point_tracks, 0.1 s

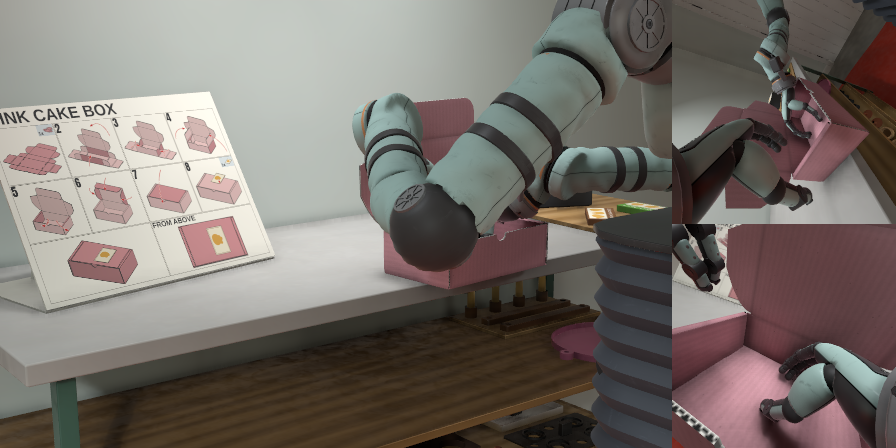R 190 53 1601, -41 91 -11, -68 -22 70, 41, tips 15 15 104, 18 69 105, 4 68 104. L 104 -17 1483, -19 77 61, -64 37 -67, 61, tips 12 -3 104, 18 -76 105, 4 -76 105. Base. Camera 385, -2 -98 -20
0: (488.5, 187.0, 1.614)
1: (473.5, 262.1, 1.580)
2: (443.5, 252.6, 1.622)
3: (0.015, 0.015, 0.104)
4: (0.018, 0.069, 0.105)
5: (0.004, 0.068, 0.104)
10: (428.0, 142.7, 1.410)
11: (390.6, 222.0, 1.456)
12: (423.8, 201.2, 1.510)
13: (0.012, -0.003, 0.104)
14: (0.018, -0.076, 0.105)
15: (0.004, -0.076, 0.105)
base: (0.000, 0.000, 0.000)

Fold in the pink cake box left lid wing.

0: (488.3, 191.2, 1.615)
1: (474.6, 266.8, 1.578)
2: (441.9, 256.3, 1.625)
3: (0.012, 0.010, 0.105)
4: (0.018, 0.068, 0.105)
5: (0.003, 0.070, 0.105)
10: (413.1, 138.9, 1.402)
11: (386.8, 222.6, 1.448)
12: (415.5, 196.2, 1.503)
13: (0.012, -0.004, 0.104)
14: (0.018, -0.077, 0.105)
